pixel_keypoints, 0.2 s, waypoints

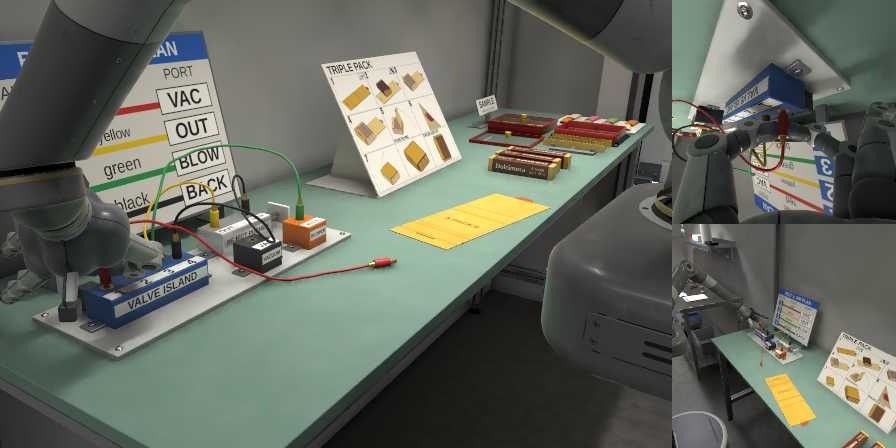R -295 59 828, -8 38 92, -99 2 -10, 7, tips 0 -17 157, 30 112 167, 0 13 159, -30 118 163. Camera 406, 1 -94 -34

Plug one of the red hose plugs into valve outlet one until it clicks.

R243522502278573502262573502t500519489i500497502m500471479r500492506
